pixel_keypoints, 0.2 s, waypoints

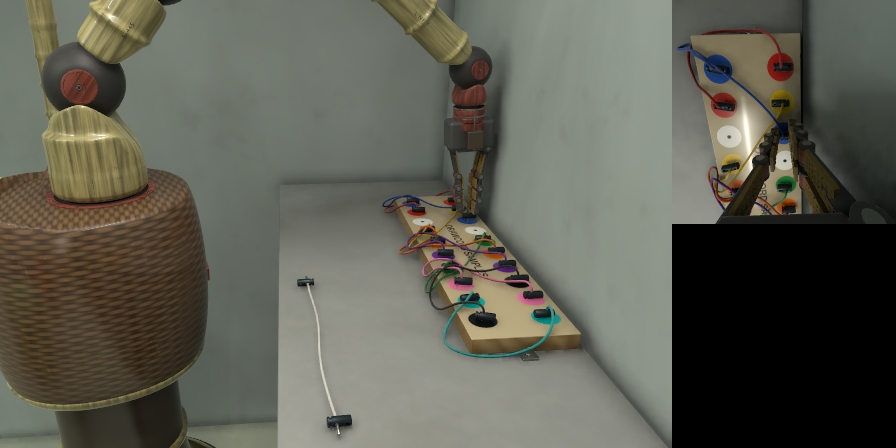R 276 -44 1213, 6 93 37, 99 -9 6, 15. Base. Camera 475, 0 -93 -37

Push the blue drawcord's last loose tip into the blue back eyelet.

R626403506618485507631483506 B500500500
